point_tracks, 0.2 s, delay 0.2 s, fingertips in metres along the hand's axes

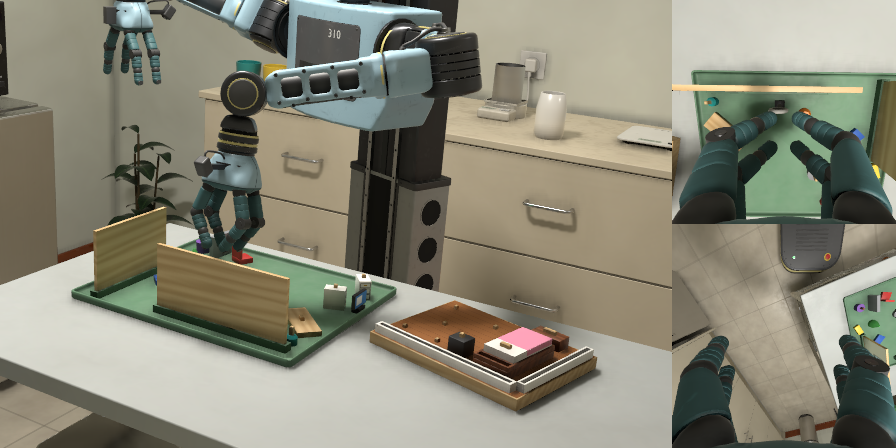R -390 -290 1745, -6 95 31, 63 28 -73, 112, tips 19 -66 131, 19 66 131, -19 66 131, -19 -66 131. L -168 25 1365, -16 98 13, -87 -20 45, 15, tips 19 16 131, 19 -15 131, -19 -15 131, -19 15 131. Base. Camera 577, 6 -95 -31
0: (130.0, 6.9, 1.708)
1: (115.0, 65.9, 1.793)
2: (147.0, 76.7, 1.697)
3 thumb: (0.019, -0.066, 0.131)
4 index: (0.019, 0.066, 0.131)
5 middle: (-0.019, 0.066, 0.131)
6 ring: (-0.019, -0.066, 0.131)
10: (234.1, 160.7, 1.350)
11: (213.0, 237.5, 1.373)
12: (231.9, 242.4, 1.358)
13 thumb: (0.019, 0.016, 0.131)
14 index: (0.019, -0.015, 0.131)
15 middle: (-0.019, -0.015, 0.131)
16 ring: (-0.019, 0.015, 0.131)
base: (0.000, 0.000, 0.000)

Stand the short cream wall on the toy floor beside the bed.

0: (129.5, 7.1, 1.709)
1: (114.5, 66.1, 1.794)
2: (146.5, 76.8, 1.698)
10: (174.3, 131.4, 1.386)
11: (160.8, 206.1, 1.421)
12: (178.5, 210.4, 1.406)
13 thumb: (0.019, 0.015, 0.131)
